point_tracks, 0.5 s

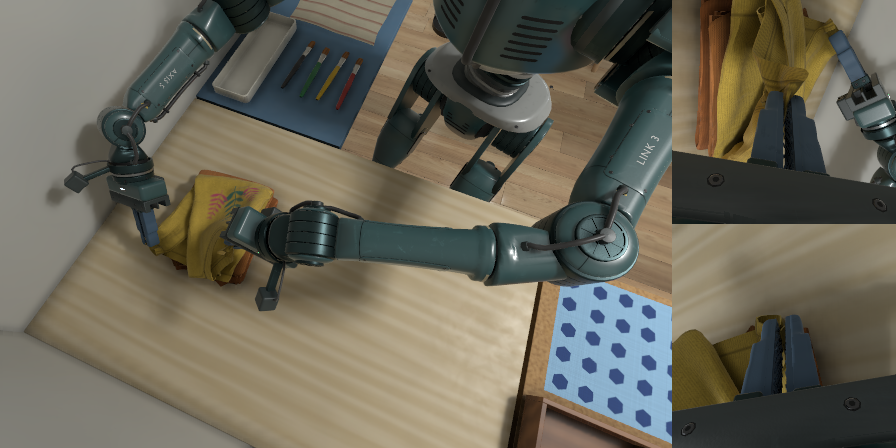R -357 27 649, -1 90 43, -85 -23 48, 5. L -168 28 565, -68 6 73, -67 -47 -58, 4. Base. Camera 684, 1 -38 -93
0: (133.7, 177.1, 0.598)
1: (153.0, 239.0, 0.643)
2: (145.3, 235.6, 0.655)
10: (273.0, 237.6, 0.476)
11: (228.0, 236.7, 0.558)
12: (240.0, 242.9, 0.571)
base: (0.000, 0.000, 0.000)

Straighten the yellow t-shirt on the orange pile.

0: (132.3, 176.3, 0.596)
1: (154.2, 239.6, 0.637)
2: (141.7, 234.2, 0.657)
10: (273.0, 237.7, 0.476)
11: (228.0, 236.7, 0.558)
12: (240.0, 243.0, 0.571)
